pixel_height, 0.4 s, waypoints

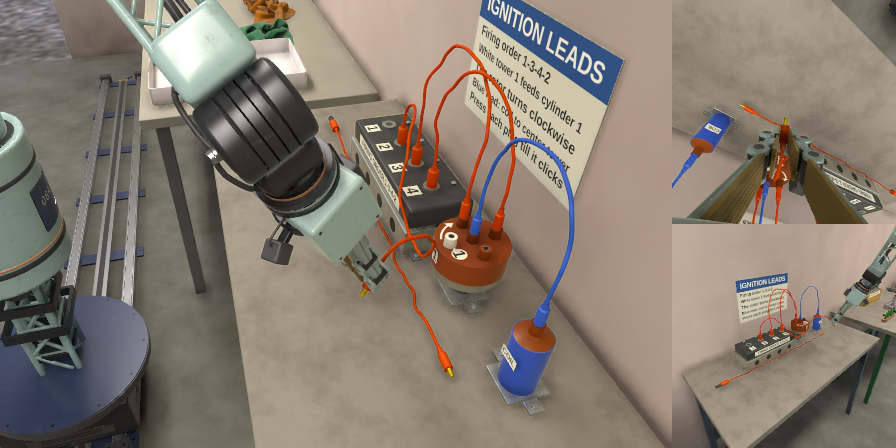R 48 531 531, 35 88 32, -67 0 74, 14. Camera 712, 0 64 77, 100 0 0

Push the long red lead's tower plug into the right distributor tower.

R429234216534515458486
